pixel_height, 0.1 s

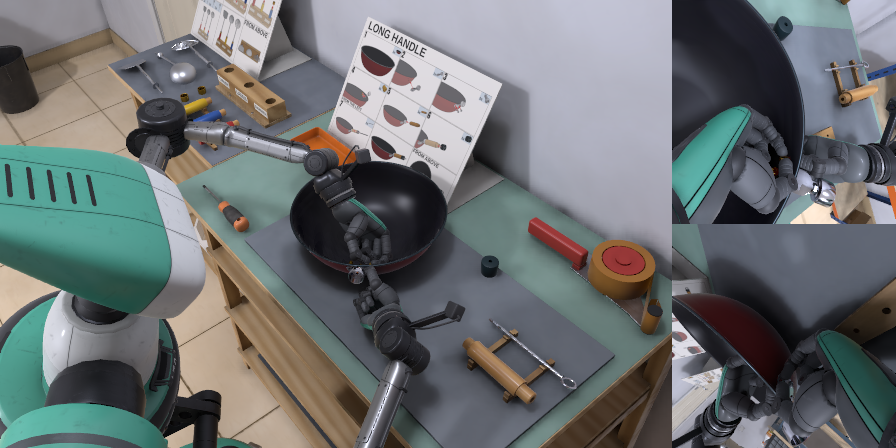R -10 868 806, -39 -28 88, 11 93 34, 0, tips 17 36 107, 19 55 108, 6 45 63, -10 43 56, -22 41 51. L -8 869 808, -5 38 -92, -75 -62 -22, 0, tips 18 -35 106, 19 -54 107, 6 -44 64, -10 -42 57, -22 -41 52. Base. Camera 952, -5 68 73, 100 8 0

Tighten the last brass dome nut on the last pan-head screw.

R368268084500500500501t502508495i501492496m500500501r500500500l501500501 L369269081498513465500t501492496i501506497m500500499r500498499l500499500 B500500500
